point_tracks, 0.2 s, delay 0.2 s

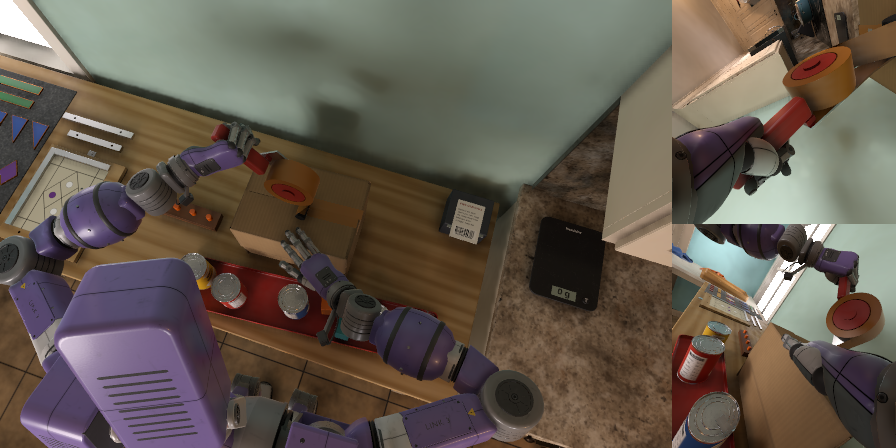R -61 116 1034, -19 8 98, -56 -83 -4, 27, tips 56 104 74, 26 140 102, 5 153 102, -18 145 97. L -181 -200 881, 35 -86 38, -89 -18 42, 0, tips 39 -75 93, 20 -41 110, 6 -31 73, -7 -24 71. Base. Camera 1219, 1 -34 -94
0: (316.7, 274.4, 0.916)
1: (314.7, 281.2, 1.035)
2: (303.1, 264.5, 1.033)
3: (0.056, 0.104, 0.074)
4: (0.026, 0.140, 0.102)
5: (0.005, 0.153, 0.102)
6: (-0.018, 0.145, 0.097)
10: (216.1, 171.1, 0.836)
11: (239.3, 121.3, 0.885)
12: (247.5, 122.1, 0.877)
13: (0.039, -0.075, 0.093)
14: (0.020, -0.041, 0.110)
15: (0.006, -0.031, 0.073)
16: (-0.007, -0.024, 0.071)
base: (0.000, 0.000, 0.000)

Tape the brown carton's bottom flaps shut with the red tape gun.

0: (323.9, 268.7, 0.922)
1: (321.8, 275.7, 1.041)
2: (310.6, 258.8, 1.039)
4: (0.027, 0.142, 0.098)
6: (-0.017, 0.144, 0.097)
10: (178.5, 162.0, 0.852)
11: (202.9, 113.2, 0.901)
12: (210.6, 114.0, 0.893)
13: (0.039, -0.090, 0.073)
14: (0.019, -0.034, 0.106)
15: (0.005, -0.033, 0.071)
16: (-0.008, -0.024, 0.068)
